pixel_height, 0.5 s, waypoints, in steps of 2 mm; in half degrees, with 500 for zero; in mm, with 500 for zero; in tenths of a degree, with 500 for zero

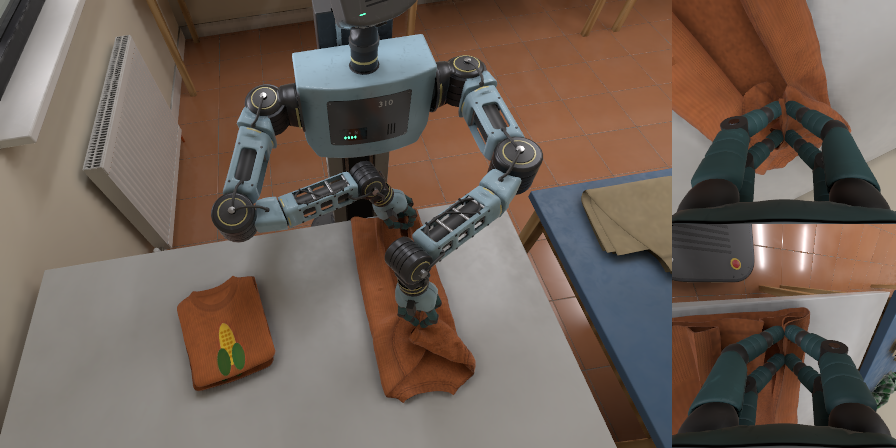R 128 918 588, 47 88 7, 87 -48 16, 0, tips 18 -7 132, 19 8 133, -19 7 133, -19 -6 133. L 136 882 306, 20 97 -14, 93 -23 -29, 0, tips 19 8 132, 19 -7 132, -19 -7 132, -19 8 133. Base. Camera 1753, -5 84 53, 100 6 0

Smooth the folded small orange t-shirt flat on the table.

R402219414504503486501t501530480i500457465m500457465r500543463 L409319420501506493500t500470480i500542466m500540467r500459467 B500500500
